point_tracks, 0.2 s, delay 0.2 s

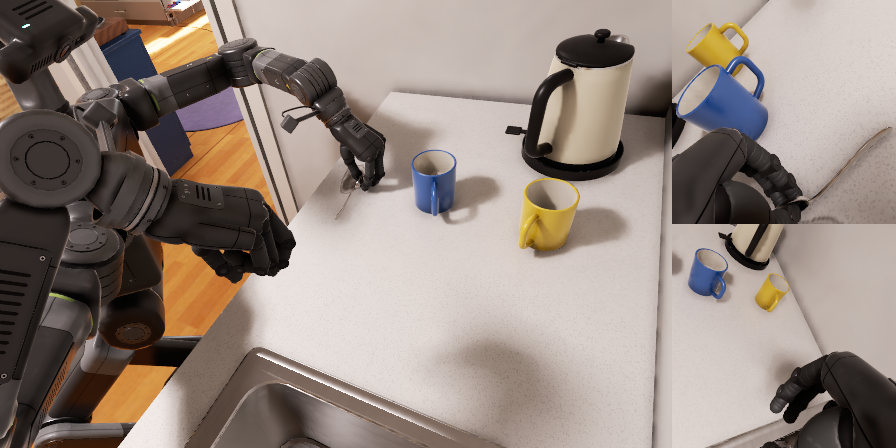R -92 46 485, 16 70 69, 94 -31 10, 24, tips 15 27 124, 24 66 126, 6 66 125, -9 40 66, -21 39 59. L 59 -86 912, 15 70 70, -79 -34 51, 0, tips 15 -40 123, 23 -52 125, 7 -52 125, -10 -41 57, -21 -41 52. Camera 595, -16 -71 -69
0: (212.5, 180.3, 0.402)
1: (231.5, 271.3, 0.483)
2: (270.2, 258.4, 0.487)
3: (0.015, 0.027, 0.124)
4: (0.024, 0.066, 0.126)
5: (0.006, 0.066, 0.125)
6: (-0.009, 0.040, 0.066)
7: (-0.021, 0.039, 0.059)
10: (357.0, 132.1, 0.828)
11: (359.7, 179.9, 0.917)
12: (367.7, 182.7, 0.907)
13: (0.015, -0.040, 0.123)
14: (0.023, -0.052, 0.125)
15: (0.007, -0.052, 0.125)
16: (-0.010, -0.041, 0.057)
17: (-0.021, -0.041, 0.052)

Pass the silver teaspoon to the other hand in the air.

0: (278.8, 159.6, 0.441)
1: (282.0, 245.7, 0.523)
2: (318.3, 236.3, 0.527)
6: (-0.010, 0.040, 0.066)
7: (-0.022, 0.040, 0.059)
10: (356.4, 120.5, 0.809)
11: (359.4, 171.0, 0.896)
12: (367.7, 173.5, 0.886)
13: (0.017, -0.057, 0.117)
14: (0.021, -0.042, 0.121)
15: (0.006, -0.044, 0.121)
16: (-0.010, -0.044, 0.055)
17: (-0.021, -0.042, 0.051)
